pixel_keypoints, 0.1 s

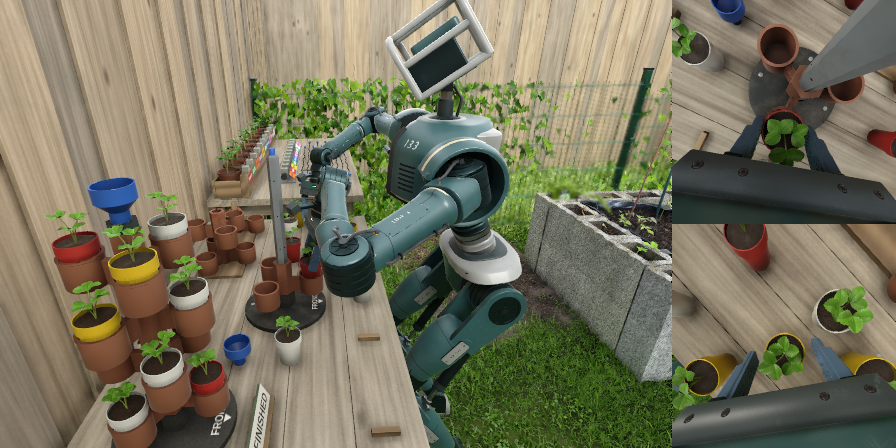R -75 -25 1345, -12 98 14, -89 -17 43, 74. L -64 90 956, -27 91 31, -29 -39 87, 55. Base. Camera 611, -2 -91 -41

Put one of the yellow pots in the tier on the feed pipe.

R481442504489496504466490504 L486493506470550502477569509 B500500500
